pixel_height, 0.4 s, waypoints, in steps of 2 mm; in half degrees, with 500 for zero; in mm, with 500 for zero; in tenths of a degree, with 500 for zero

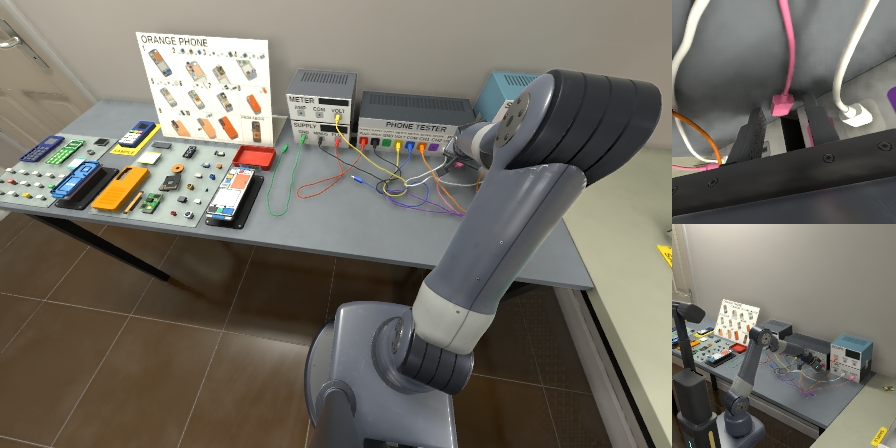R 415 516 572, 39 78 49, -78 0 62, 41. Base. Camera 1355, 0 84 54, 100 0 0

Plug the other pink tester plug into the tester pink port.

R460161419500500499460 B500500500
